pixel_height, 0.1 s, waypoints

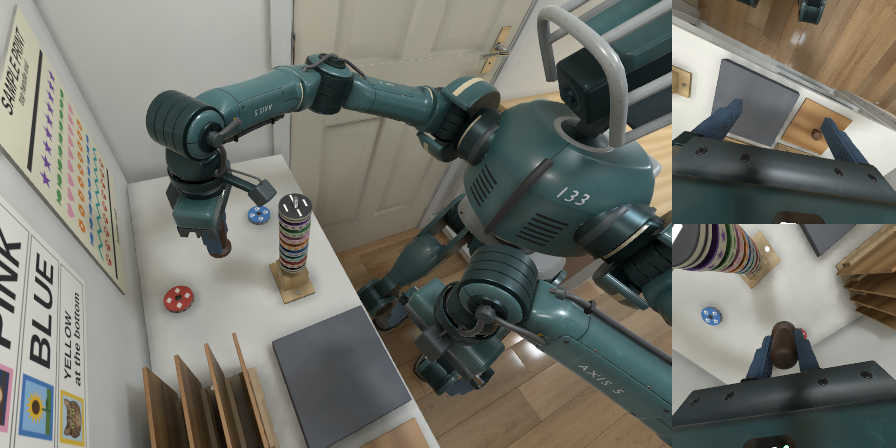R -135 438 307, 0 100 0, -1 0 -100, 29. L 192 470 152, 0 100 0, 61 0 -79, 110. Base. Camera 637, 10 77 62, 99 -13 0

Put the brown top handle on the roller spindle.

R228215252500470499491 L424350167 B500500500
